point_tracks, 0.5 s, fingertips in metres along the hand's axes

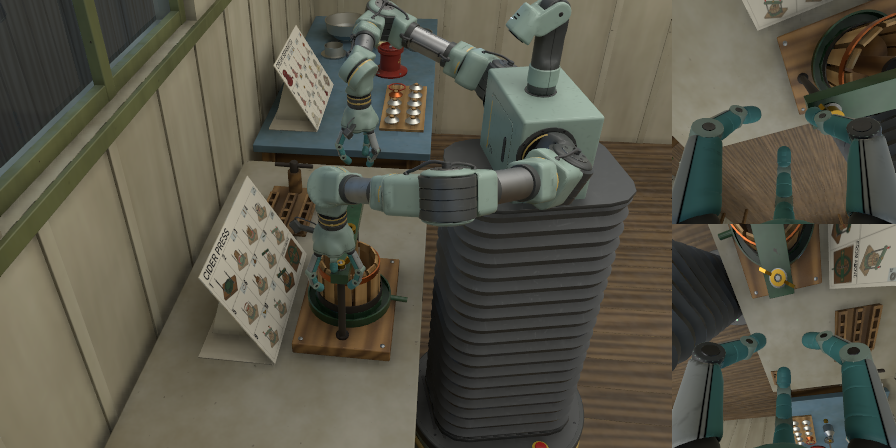R 65 -173 1693, 5 81 59, -64 -43 64, 48, tips 0 -32 146, 28 16 147, -28 16 147. L -2 117 1408, 3 80 60, -7 -60 80, 58, tips 0 36 146, 33 -19 147, -33 -19 147. Base. Camera 1926, -2 -80 -60
0: (358.7, 114.4, 1.622)
1: (368.8, 161.0, 1.671)
2: (351.5, 151.6, 1.714)
3 thumb: (0.000, -0.032, 0.146)
4 index: (0.028, 0.016, 0.147)
5 middle: (-0.028, 0.016, 0.147)
10: (332.2, 233.2, 1.336)
11: (332.9, 265.4, 1.439)
12: (335.3, 289.4, 1.376)
13 thumb: (0.000, 0.036, 0.146)
14 index: (0.033, -0.019, 0.147)
15 middle: (-0.033, -0.019, 0.147)
base: (0.000, 0.000, 0.000)

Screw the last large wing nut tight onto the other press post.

0: (358.7, 114.2, 1.623)
1: (368.8, 160.8, 1.672)
2: (351.5, 151.4, 1.715)
4 index: (0.029, 0.016, 0.146)
10: (327.5, 229.6, 1.346)
11: (328.2, 261.7, 1.449)
12: (330.6, 285.7, 1.386)
13 thumb: (0.000, 0.039, 0.147)
15 middle: (-0.032, -0.019, 0.147)
